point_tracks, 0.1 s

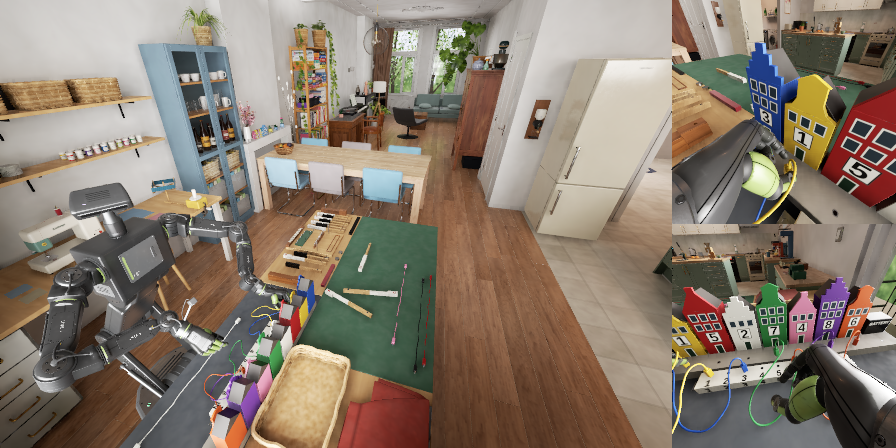R -450 468 1118, 44 45 77, 72 33 -61, 10, tips 15 29 124, 15 64 125, 7 44 74, -10 40 66, -21 39 59. L -233 403 1313, 40 92 -1, -80 34 -50, 10, tips 15 -29 124, 15 -65 125, 6 -43 74, -10 -40 65, -21 -39 59. Base. Camera 1077, -2 -86 -51
0: (197.5, 335.8, 1.025)
1: (220.4, 338.0, 1.127)
2: (224.0, 342.4, 1.109)
3: (0.015, 0.029, 0.124)
4: (0.015, 0.064, 0.125)
5: (0.007, 0.044, 0.074)
6: (-0.010, 0.040, 0.066)
7: (-0.021, 0.039, 0.059)
10: (275.2, 285.5, 1.313)
11: (282.5, 310.6, 1.305)
12: (288.2, 307.5, 1.320)
13: (0.015, -0.029, 0.124)
14: (0.015, -0.065, 0.125)
15: (0.006, -0.043, 0.074)
16: (-0.010, -0.040, 0.065)
17: (-0.021, -0.039, 0.059)
base: (0.000, 0.000, 0.000)

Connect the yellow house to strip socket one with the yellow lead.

0: (197.5, 335.9, 1.025)
1: (220.4, 338.0, 1.127)
2: (224.0, 342.4, 1.109)
6: (-0.010, 0.041, 0.066)
7: (-0.021, 0.039, 0.060)
10: (275.1, 284.4, 1.309)
11: (282.5, 309.6, 1.300)
12: (288.2, 306.4, 1.315)
14: (0.015, -0.064, 0.125)
17: (-0.021, -0.040, 0.059)
